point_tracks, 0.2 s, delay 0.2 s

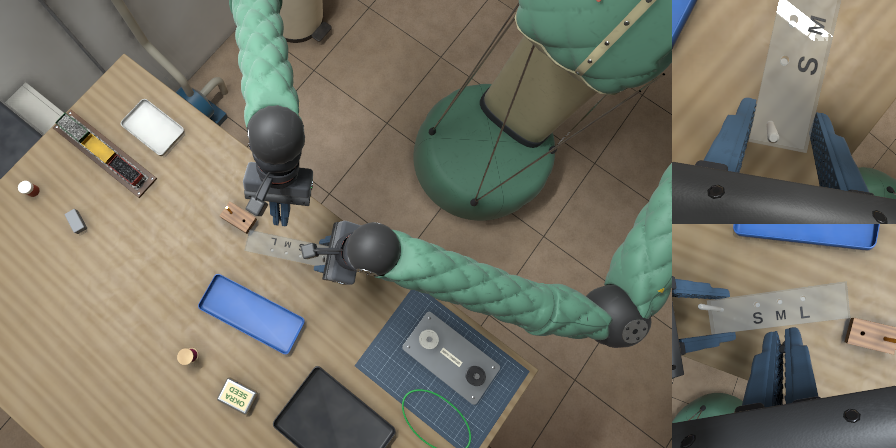R -103 -11 890, -6 59 80, -99 -12 1, 5. L -26 65 980, -42 11 90, 20 -96 21, 44. Camera 1913, 1 -21 -98
0: (277.4, 173.5, 0.793)
1: (286.3, 217.8, 0.890)
2: (273.3, 216.3, 0.890)
10: (348.5, 251.3, 0.873)
11: (325.3, 239.5, 0.987)
12: (318.9, 270.1, 0.974)

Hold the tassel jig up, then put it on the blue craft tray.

0: (276.3, 179.9, 0.794)
1: (284.1, 223.4, 0.890)
2: (273.4, 222.2, 0.890)
10: (341.0, 266.3, 0.843)
11: (323.0, 249.5, 0.959)
12: (310.5, 273.8, 0.948)
